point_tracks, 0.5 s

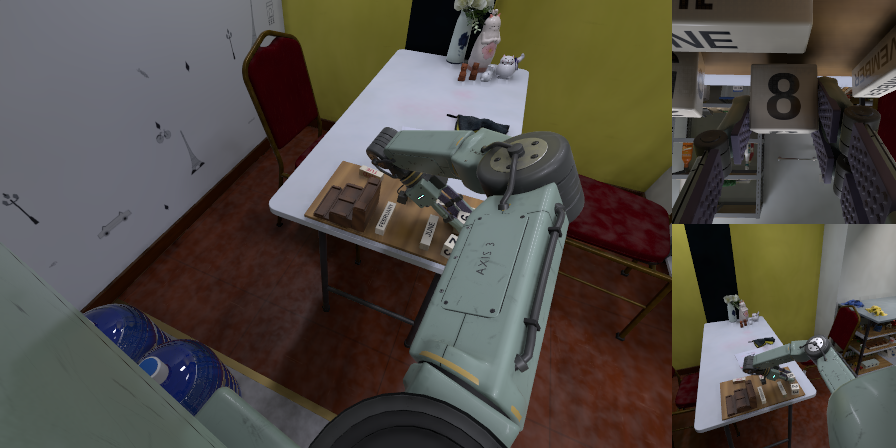R 296 -13 743, 75 63 20, 41 -68 61, 39. Base. Head 33 49. Camera 1325, 0 -66 -75
0: (424.6, 184.5, 0.719)
1: (457.5, 226.1, 0.726)
2: (461.6, 209.4, 0.761)
base: (0.000, 0.000, 0.000)
head: (0.577, 0.852)

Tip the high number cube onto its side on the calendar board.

0: (424.7, 185.5, 0.720)
1: (457.3, 225.9, 0.730)
2: (460.9, 211.4, 0.761)
head: (0.579, 0.851)
